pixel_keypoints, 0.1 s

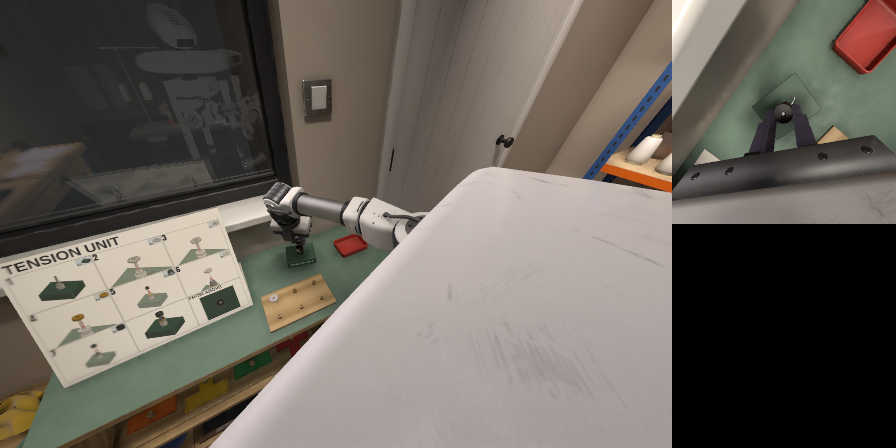R -127 56 753, 6 53 84, 98 11 -14, 24. Base. Camera 609, 0 -78 -63

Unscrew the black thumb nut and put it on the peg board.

R452490487456519489466520491 B500500500
